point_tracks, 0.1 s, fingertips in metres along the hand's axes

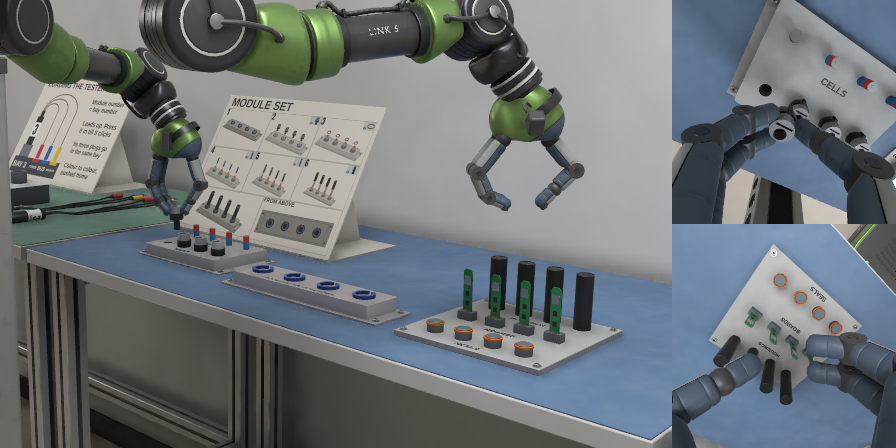R 231 -19 1168, -2 98 20, -100 -1 -4, 32, tips 0 -25 129, 12 24 131, -12 24 131. L -280 -32 1651, -3 98 20, 95 8 -29, 11, tips 0 16 145, 12 -12 147, -12 -13 147. Base. Camera 388, 2 -98 -20
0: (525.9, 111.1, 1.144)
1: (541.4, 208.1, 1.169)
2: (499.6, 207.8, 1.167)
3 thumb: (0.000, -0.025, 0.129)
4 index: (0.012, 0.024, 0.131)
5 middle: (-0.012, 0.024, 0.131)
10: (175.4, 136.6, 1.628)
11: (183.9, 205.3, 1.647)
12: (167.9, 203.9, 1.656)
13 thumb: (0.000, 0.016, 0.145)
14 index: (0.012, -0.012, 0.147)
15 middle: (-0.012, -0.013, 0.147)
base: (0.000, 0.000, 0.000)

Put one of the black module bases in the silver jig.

0: (526.2, 111.3, 1.144)
1: (541.7, 208.3, 1.169)
2: (499.8, 207.9, 1.167)
3 thumb: (0.000, -0.026, 0.129)
4 index: (0.012, 0.025, 0.131)
5 middle: (-0.012, 0.025, 0.131)
10: (197.8, 137.4, 1.582)
11: (203.4, 207.8, 1.602)
12: (192.7, 206.9, 1.608)
13 thumb: (0.000, 0.008, 0.142)
14 index: (0.012, -0.007, 0.145)
15 middle: (-0.012, -0.006, 0.144)
